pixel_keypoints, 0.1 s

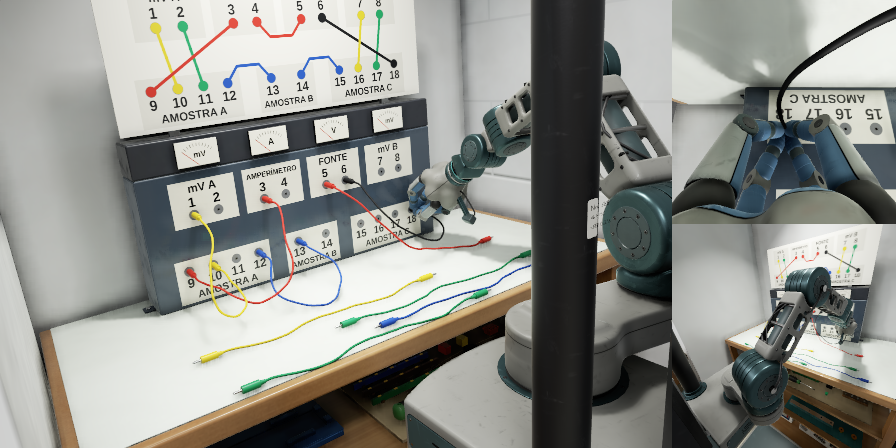R 201 -43 1322, -36 40 84, -87 -46 -16, 3, tips 0 -12 155, 13 0 157, 0 10 160, -7 0 160. Base. Camera 441, -10 -95 -28

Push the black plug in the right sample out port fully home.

R609438501584474501579469502t500502499i494500497m500487493r513500493 B500500500
